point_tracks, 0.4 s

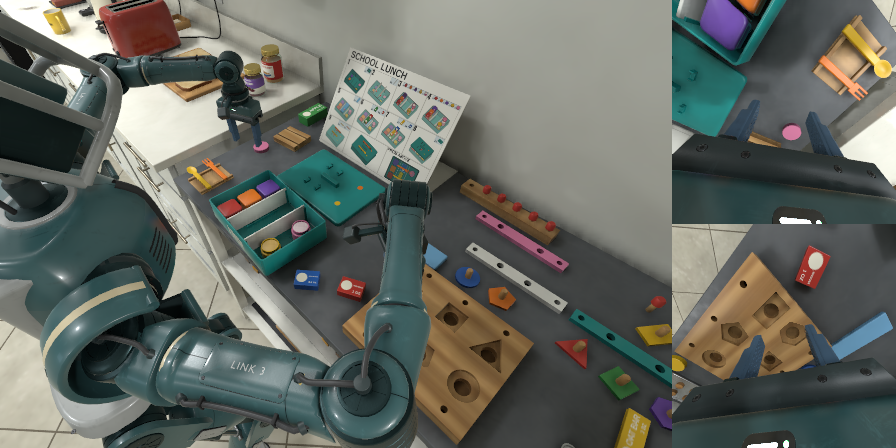R 114 104 711, 3 67 75, -24 -72 65, 58. L -255 -243 1051, 3 67 74, -91 -29 30, 65. Base. Camera 730, -3 -67 -74
0: (400.3, 237.0, 0.622)
1: (401.0, 293.3, 0.686)
2: (387.4, 260.6, 0.737)
10: (236.4, 99.6, 0.962)
11: (233.7, 134.8, 1.064)
12: (258.6, 141.4, 1.038)
base: (0.000, 0.000, 0.000)

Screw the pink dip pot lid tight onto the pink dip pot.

0: (400.2, 236.8, 0.622)
1: (401.0, 293.1, 0.686)
2: (387.3, 260.4, 0.737)
10: (246.0, 91.8, 1.052)
11: (240.3, 127.6, 1.144)
12: (267.9, 127.9, 1.138)
